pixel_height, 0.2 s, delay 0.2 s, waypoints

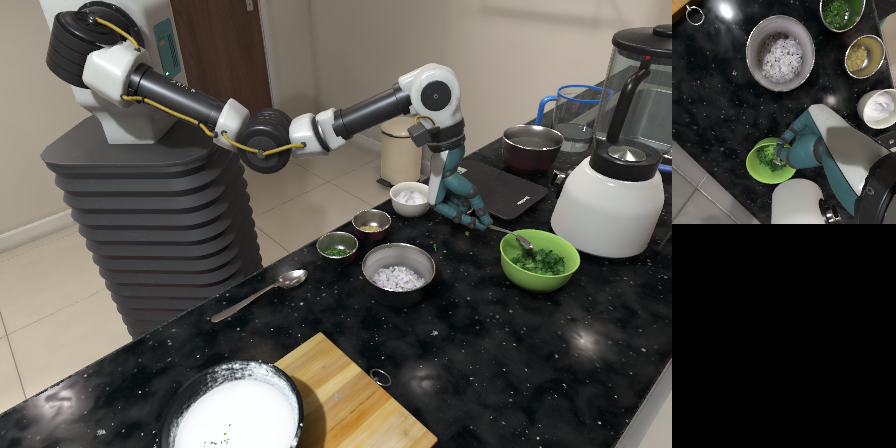R 218 423 579, 72 56 -41, -51 83 22, 0, tips 16 41 124, 16 52 125, 6 45 63, -10 43 56, -22 41 51. Camera 544, -3 58 81, 100 5 0

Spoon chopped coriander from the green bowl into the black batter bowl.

R481221111504506506500t504522490i505479490m500500500r500500500l500500500
